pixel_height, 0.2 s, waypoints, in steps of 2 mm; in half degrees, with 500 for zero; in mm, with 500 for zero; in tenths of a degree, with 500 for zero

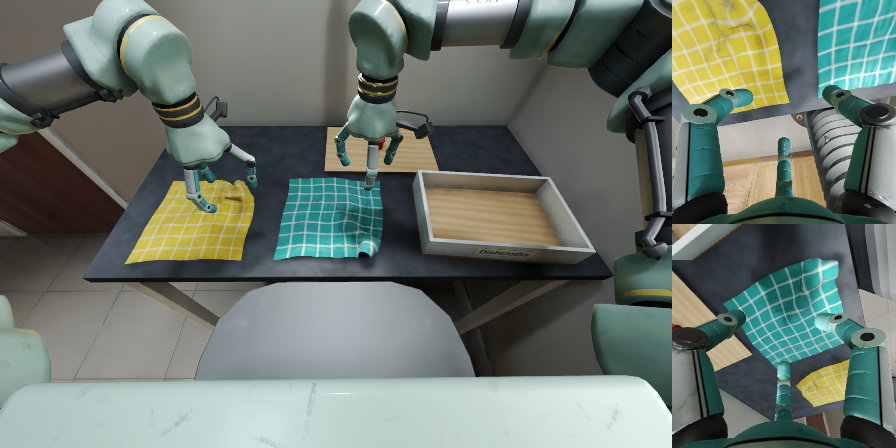R 64 341 388, 0 100 -1, -87 0 -50, 84, tips 0 -55 147, 41 24 147, -41 24 147. L -224 349 337, 0 100 0, 95 0 31, 84, tips 0 56 147, 41 -24 147, -41 -24 147. Base. Camera 1279, 0 81 58, 100 0 0

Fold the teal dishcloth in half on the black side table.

R370165464501474500481t500508500i490494500m510494500 L233181461500485500480t500491500i490506500m510506500 B500500500
